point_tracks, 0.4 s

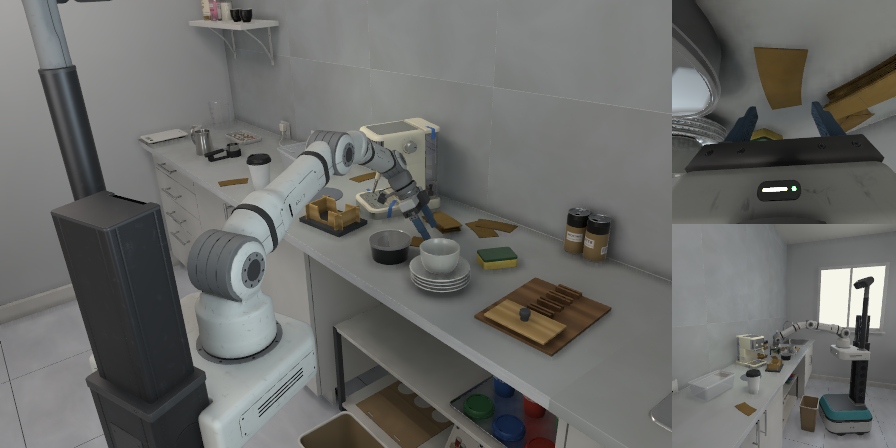R 277 16 1640, 52 84 18, 38 -41 83, 78. Base. Camera 758, -6 -91 -41
0: (408.5, 194.1, 1.618)
1: (424.4, 235.5, 1.600)
2: (432.3, 221.5, 1.681)
base: (0.000, 0.000, 0.000)

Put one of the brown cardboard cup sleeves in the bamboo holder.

0: (409.5, 204.4, 1.632)
1: (425.1, 245.6, 1.613)
2: (433.0, 231.5, 1.694)
